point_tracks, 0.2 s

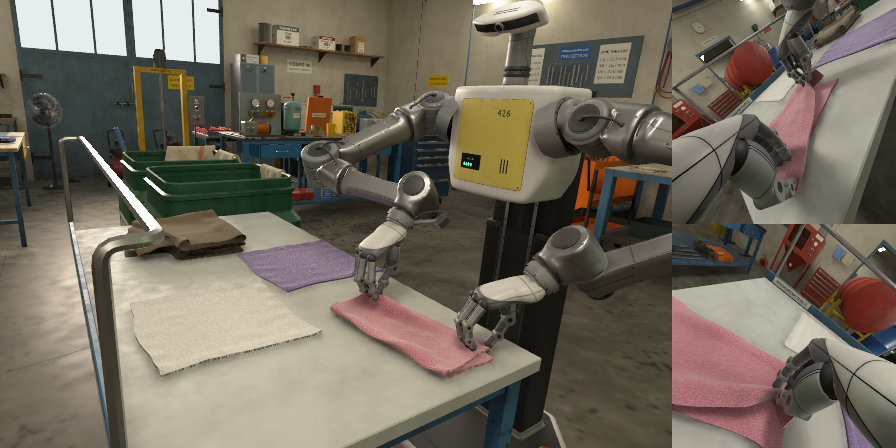R 89 144 951, -4 96 27, -84 11 -54, 0, tips 18 49 132, 27 63 136, 7 63 135, -11 56 131. L 271 218 830, -21 95 25, 98 19 9, 25, tips 16 -33 132, 25 -73 134, 6 -75 135, -11 -73 131. Base. Camera 1236, 4 -96 -26
0: (380.1, 236.5, 0.919)
1: (379.9, 288.7, 0.956)
2: (372.6, 290.5, 0.946)
3: (0.018, 0.049, 0.132)
4: (0.027, 0.063, 0.136)
5: (0.007, 0.063, 0.135)
6: (-0.011, 0.056, 0.131)
10: (497.9, 280.4, 0.800)
11: (490.1, 340.6, 0.832)
12: (467.4, 336.7, 0.828)
13: (0.016, -0.033, 0.132)
14: (0.025, -0.073, 0.134)
15: (0.006, -0.075, 0.135)
16: (-0.011, -0.073, 0.131)
base: (0.000, 0.000, 0.000)

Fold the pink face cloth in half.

0: (380.0, 236.6, 0.919)
1: (379.8, 288.8, 0.956)
2: (372.5, 290.6, 0.946)
3: (0.021, 0.077, 0.116)
4: (0.022, 0.042, 0.126)
5: (0.006, 0.051, 0.129)
10: (494.7, 281.7, 0.800)
11: (492.7, 342.1, 0.834)
12: (463.3, 338.2, 0.829)
13: (0.014, -0.023, 0.134)
14: (0.025, -0.077, 0.135)
15: (0.006, -0.078, 0.136)
16: (-0.011, -0.077, 0.131)
